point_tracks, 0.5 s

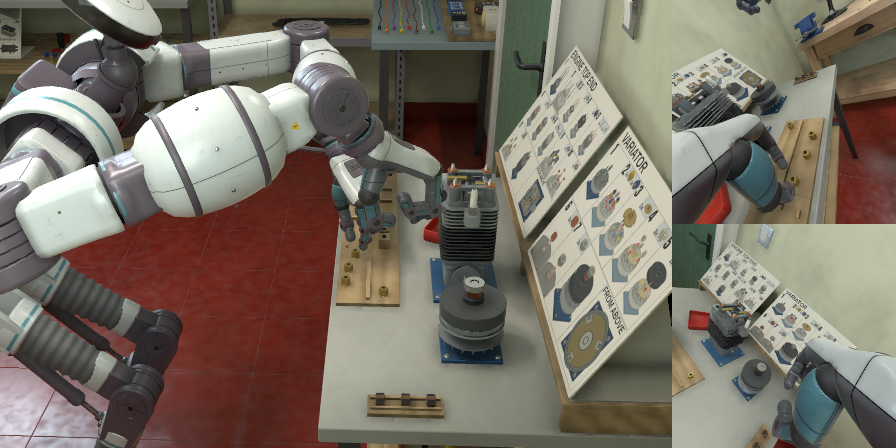R 99 3 1227, 1 87 50, 96 -16 25, 9, tips 24 37 133, 26 79 135, 9 54 93. L 43 27 1677, 4 89 45, -59 -34 73, 11, tips 21 -36 153, 23 -80 155, 9 -54 93. Base. Camera 896, -1 -87 -49
0: (404.2, 151.0, 1.168)
1: (392.9, 226.6, 1.224)
2: (411.1, 223.5, 1.231)
3: (0.024, 0.037, 0.133)
4: (0.026, 0.079, 0.135)
5: (0.009, 0.054, 0.093)
10: (354.2, 182.2, 1.622)
11: (351.6, 233.8, 1.688)
12: (360.8, 239.2, 1.666)
13: (0.021, -0.036, 0.153)
14: (0.023, -0.080, 0.155)
15: (0.009, -0.054, 0.093)
base: (0.000, 0.000, 0.000)

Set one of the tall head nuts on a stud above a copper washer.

0: (404.2, 151.1, 1.168)
1: (392.8, 226.7, 1.224)
2: (411.2, 223.6, 1.231)
3: (0.024, 0.038, 0.133)
5: (0.009, 0.054, 0.092)
10: (352.6, 193.0, 1.632)
11: (350.0, 244.1, 1.697)
12: (360.1, 249.1, 1.675)
